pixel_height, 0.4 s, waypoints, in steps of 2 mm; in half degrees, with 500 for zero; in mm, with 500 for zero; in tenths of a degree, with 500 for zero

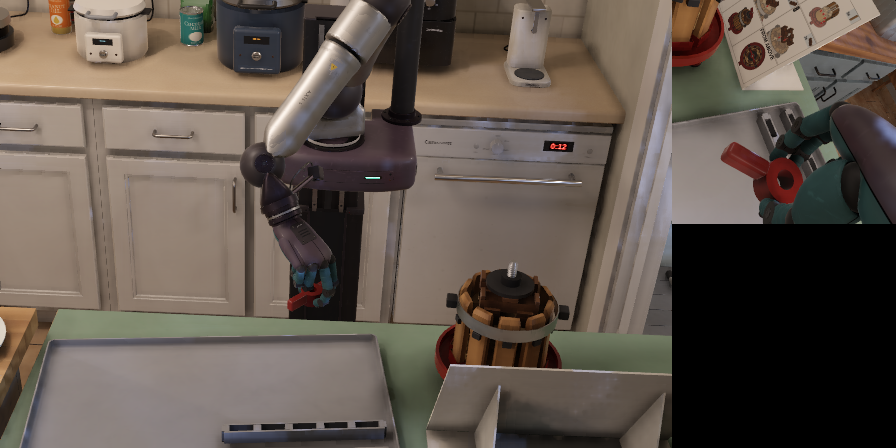R 3 944 1378, 0 100 0, 72 0 -70, 30, tips 15 24 124, 24 68 125, 6 69 125, -10 42 56, -22 41 51. Base. Camera 2005, 2 50 86, 100 -5 0

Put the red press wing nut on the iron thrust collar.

R411259562500464500485t502526492i498487496m500486495r500500500l500500500
